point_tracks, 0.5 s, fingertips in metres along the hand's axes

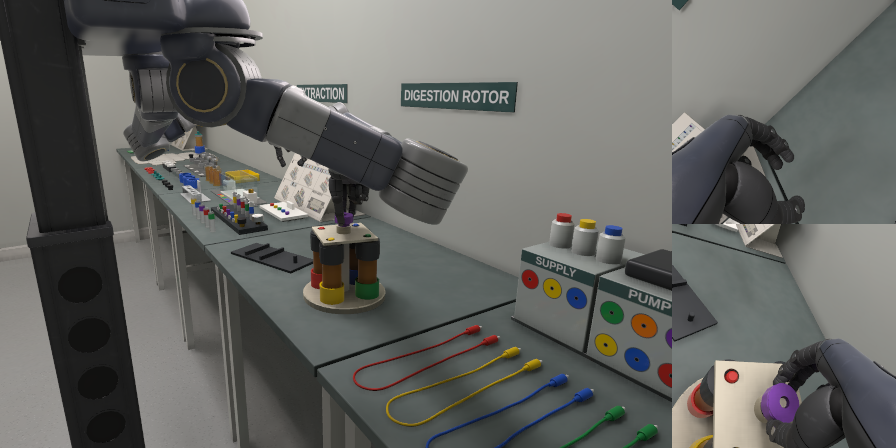R 16 -16 1013, 1 96 29, 31 -28 91, 30, tips 13 24 123, 24 69 125, 5 69 125, -10 43 56, -22 42 51. L -128 -181 1338, 1 96 29, -93 11 -34, 36, tips 15 -21 124, 24 -72 126, 6 -73 125, -10 -40 66, -21 -39 60. Base. Camera 1245, -1 -96 -29
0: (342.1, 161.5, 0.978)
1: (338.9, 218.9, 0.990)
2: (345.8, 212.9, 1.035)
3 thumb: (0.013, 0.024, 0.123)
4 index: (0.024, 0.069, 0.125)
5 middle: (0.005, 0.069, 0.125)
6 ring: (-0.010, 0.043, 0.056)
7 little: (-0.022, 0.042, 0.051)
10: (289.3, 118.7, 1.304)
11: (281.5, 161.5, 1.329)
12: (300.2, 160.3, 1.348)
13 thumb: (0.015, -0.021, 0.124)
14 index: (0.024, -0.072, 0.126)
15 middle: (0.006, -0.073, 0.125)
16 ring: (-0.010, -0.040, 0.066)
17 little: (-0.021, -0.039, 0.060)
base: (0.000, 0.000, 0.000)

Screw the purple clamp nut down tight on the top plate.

0: (342.7, 164.0, 0.981)
1: (337.1, 219.6, 1.003)
2: (348.5, 216.6, 1.026)
3 thumb: (0.022, 0.060, 0.110)
4 index: (0.021, 0.052, 0.120)
5 middle: (0.006, 0.050, 0.117)
7 little: (-0.021, 0.041, 0.051)
10: (289.6, 119.0, 1.306)
11: (281.7, 161.7, 1.330)
12: (300.4, 160.5, 1.350)
16 ring: (-0.010, -0.041, 0.065)
